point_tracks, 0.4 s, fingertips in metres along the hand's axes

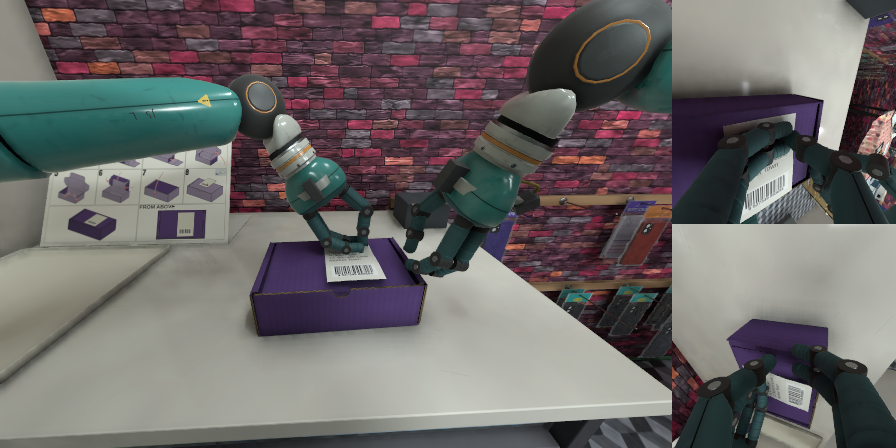R 113 41 314, -34 71 61, 9 67 -73, 16, tips 0 -17 145, 12 16 147, -12 16 147. L 33 29 365, 56 74 37, 82 -55 -16, 0, tips 0 9 144, 12 1 144, -12 0 144. Base. Camera 251, 0 -92 -39
0: (478.1, 181.9, 0.241)
1: (411.3, 243.0, 0.328)
2: (420.3, 262.8, 0.301)
3 thumb: (0.000, -0.017, 0.145)
4 index: (0.012, 0.016, 0.147)
5 middle: (-0.012, 0.016, 0.147)
10: (311.0, 181.8, 0.321)
11: (360.6, 237.7, 0.364)
12: (350.4, 244.3, 0.367)
13 thumb: (0.000, 0.009, 0.144)
14 index: (0.012, 0.001, 0.144)
15 middle: (-0.012, 0.000, 0.144)
base: (0.000, 0.000, 0.000)

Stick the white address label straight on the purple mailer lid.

0: (473.5, 199.6, 0.249)
1: (409.7, 254.6, 0.336)
2: (418.3, 274.7, 0.310)
10: (313.2, 185.9, 0.323)
11: (362.4, 241.3, 0.365)
12: (352.2, 247.8, 0.368)
13 thumb: (0.000, 0.007, 0.144)
14 index: (0.012, -0.005, 0.146)
15 middle: (-0.012, -0.002, 0.146)
